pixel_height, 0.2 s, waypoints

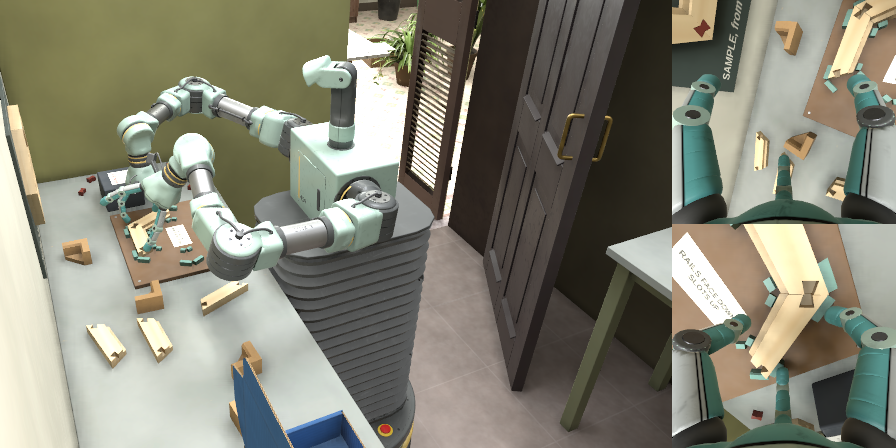R -483 969 1495, 6 99 -11, -83 11 55, 93, tips 0 -50 146, 54 26 146, -48 25 146. L -432 824 1249, -64 77 4, 31 20 93, 142, tips 0 82 147, 71 -41 147, -71 -41 147. Base. Camera 1013, 3 55 84, 100 -5 0

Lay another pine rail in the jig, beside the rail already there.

R148201074500503502514t500500500i496500500m485506498 L136217189 B500500500
